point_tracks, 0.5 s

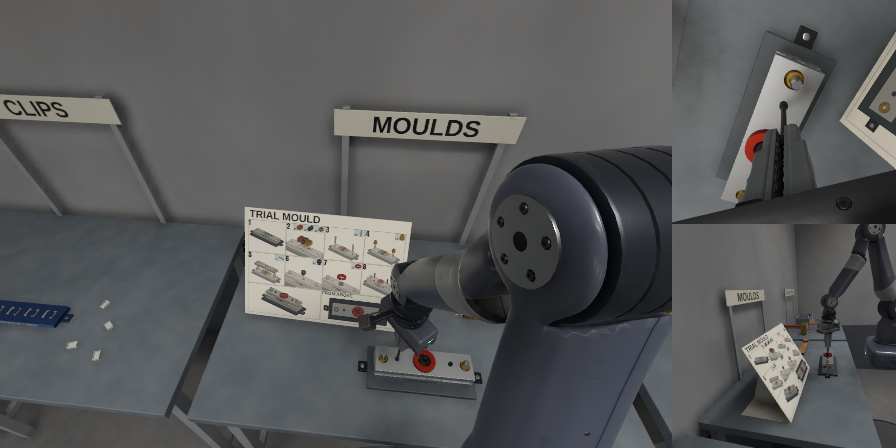R 140 252 675, 4 70 71, -55 -58 60, 4. Base. Camera 796, 0 -72 -69
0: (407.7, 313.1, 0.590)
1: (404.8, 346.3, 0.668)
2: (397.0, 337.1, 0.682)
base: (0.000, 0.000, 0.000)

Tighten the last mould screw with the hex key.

0: (407.2, 309.7, 0.596)
1: (399.1, 345.0, 0.670)
2: (402.5, 337.0, 0.683)
